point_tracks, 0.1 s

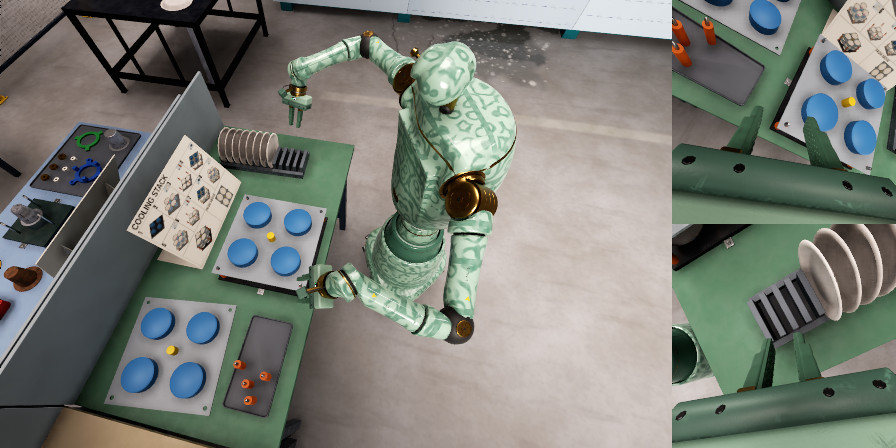R -172 -420 1323, -17 78 60, -89 -38 24, 24. L -99 189 910, -62 24 75, -4 -96 28, 50. Base. Camera 1127, -2 -49 -87
0: (296.7, 92.9, 1.251)
1: (298.4, 124.0, 1.318)
2: (289.4, 120.8, 1.329)
10: (325.4, 284.9, 0.820)
11: (300.5, 276.5, 0.920)
12: (300.8, 301.4, 0.900)
base: (0.000, 0.000, 0.000)

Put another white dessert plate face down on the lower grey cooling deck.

0: (296.4, 93.0, 1.251)
1: (298.2, 124.1, 1.318)
2: (289.2, 120.9, 1.329)
10: (325.0, 284.9, 0.820)
11: (300.2, 276.6, 0.920)
12: (300.5, 301.5, 0.901)
base: (-0.006, -0.042, 0.070)
